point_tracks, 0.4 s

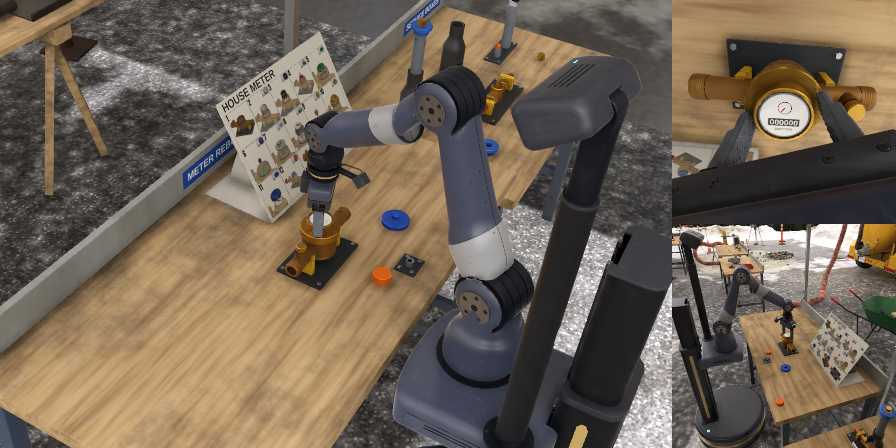R -33 -9 1875, -6 76 65, -14 63 -76, 68. Base. Camera 1314, 6 -76 -64
0: (322.7, 173.4, 1.798)
1: (322.8, 205.6, 1.909)
2: (316.4, 231.9, 1.842)
base: (0.000, 0.000, 0.000)

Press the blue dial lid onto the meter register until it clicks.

0: (324.9, 164.9, 1.786)
1: (324.8, 197.7, 1.898)
2: (318.6, 223.9, 1.830)
